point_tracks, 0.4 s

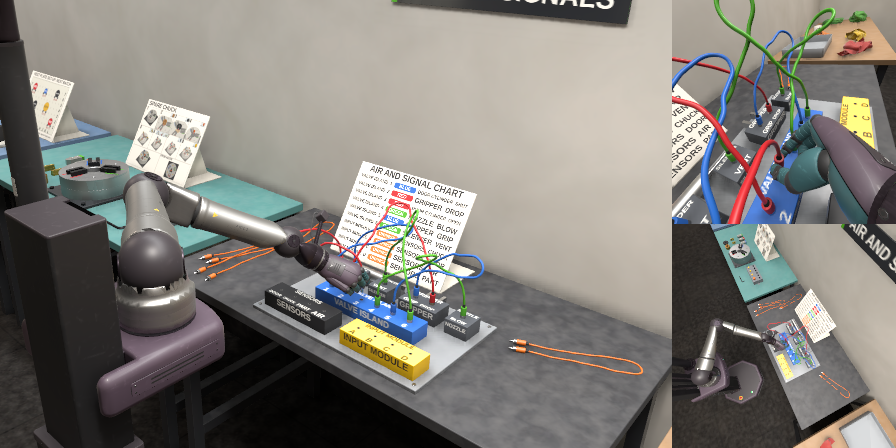R 65 150 1702, 40 44 81, 81 25 -53, 3, tips 18 34 124, 16 58 125, 6 45 62, -10 43 56, -22 42 51. Base. Camera 1726, 2 -92 -40
0: (342.2, 262.9, 1.605)
1: (356.5, 279.7, 1.708)
2: (363.8, 282.4, 1.696)
3: (0.018, 0.034, 0.124)
4: (0.016, 0.058, 0.125)
5: (0.006, 0.045, 0.062)
6: (-0.010, 0.043, 0.056)
7: (-0.022, 0.042, 0.051)
base: (0.000, 0.000, 0.000)

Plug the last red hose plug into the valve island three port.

0: (342.1, 266.4, 1.609)
1: (356.7, 283.2, 1.711)
2: (363.2, 285.6, 1.700)
3: (0.019, 0.047, 0.120)
4: (0.018, 0.045, 0.121)
7: (-0.021, 0.042, 0.051)
